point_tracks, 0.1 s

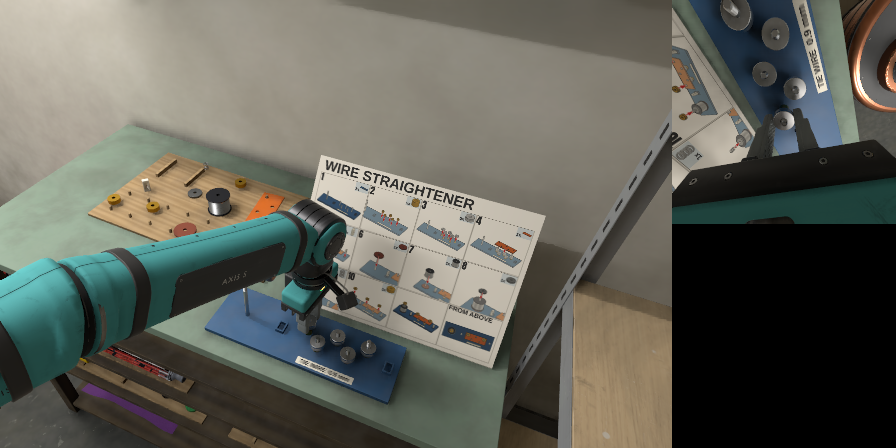R -50 179 865, -7 74 67, -52 54 -66, 26. Camera 763, 7 -74 -67
0: (310.1, 275.9, 0.785)
1: (314.8, 310.4, 0.880)
2: (301.0, 327.3, 0.849)

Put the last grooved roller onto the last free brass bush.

0: (310.0, 278.8, 0.790)
1: (313.6, 314.3, 0.882)
2: (302.4, 328.1, 0.857)
